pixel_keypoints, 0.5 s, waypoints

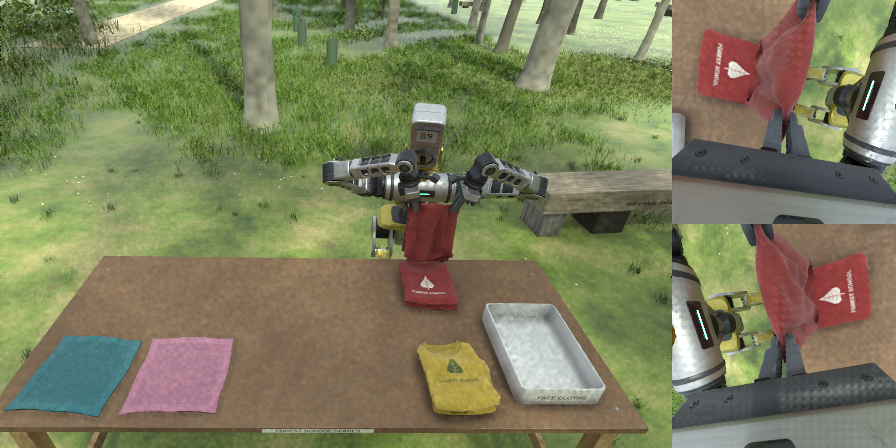R 284 -63 1486, 27 66 70, -3 73 -68, 7. L 419 -57 1484, -31 64 70, 3 -73 68, 8. Base. Camera 1803, 2 -84 -54

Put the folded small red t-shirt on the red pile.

R570444544575468546574474553 L629446544610471547610476554 B500500500
